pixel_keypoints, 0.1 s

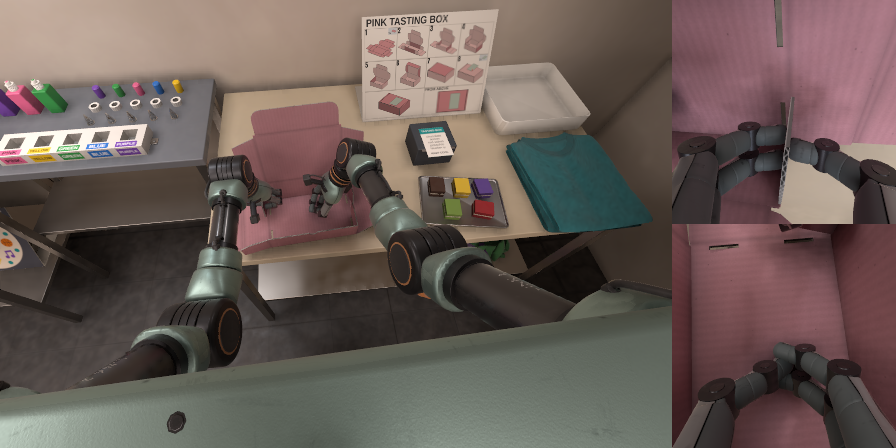R -57 -42 864, -44 48 76, -13 -87 47, 0, tips 0 -1 141, 12 -1 144, -12 -7 138. L -195 -57 852, 8 20 98, -99 13 6, 0, tips 0 11 128, 12 -4 130, -12 -5 130. Base. Camera 747, 0 -49 -87

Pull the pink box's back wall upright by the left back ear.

R499451519481491516481482516t500519488i500483490m500490497 L416455510427476508434474508t500493496i500507495m500507497 B500500500
